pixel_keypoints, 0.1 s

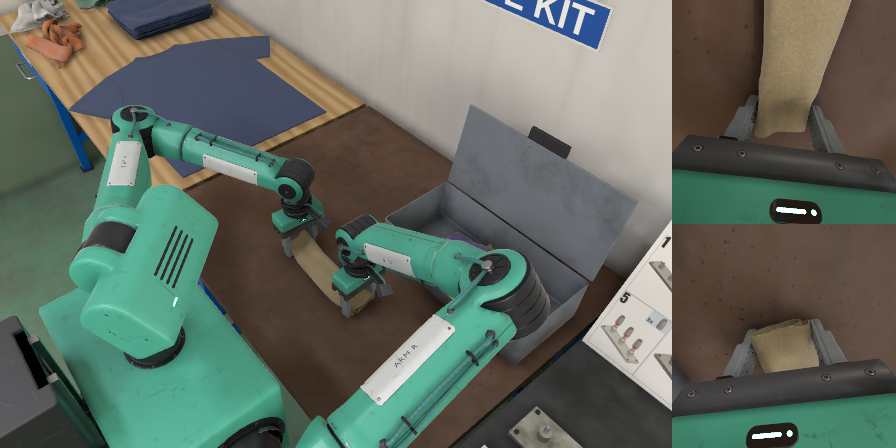R 49 171 1230, 2 70 71, -75 48 -46, 60. L -85 51 1352, 2 70 72, -83 41 -38, 58. Base. Camera 1012, -2 -70 -71

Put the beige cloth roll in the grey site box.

R523562502533603500510629503 L461478500452539502477522499 B500500500
